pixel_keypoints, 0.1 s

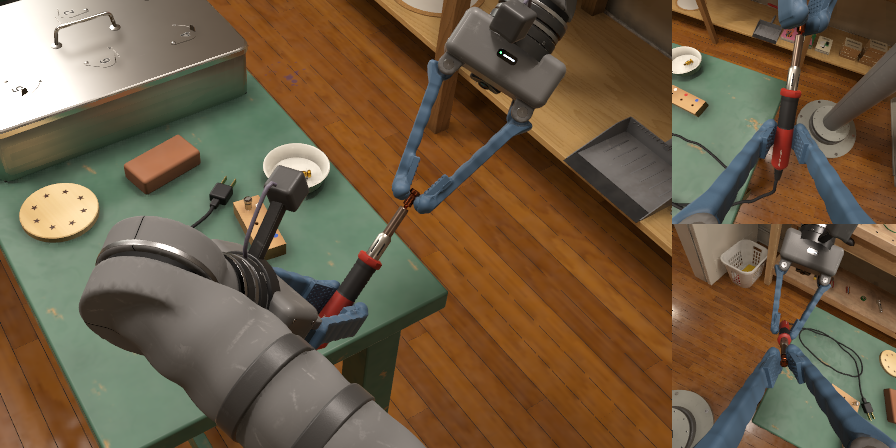R 71 -28 771, -54 83 12, -84 -55 0, 6. L 1 76 784, 48 14 87, 69 54 -47, 19. Camera 1627, 4 -68 -73

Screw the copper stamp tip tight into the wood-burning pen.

R653282500593467487563437513 L427612500508634505492613494
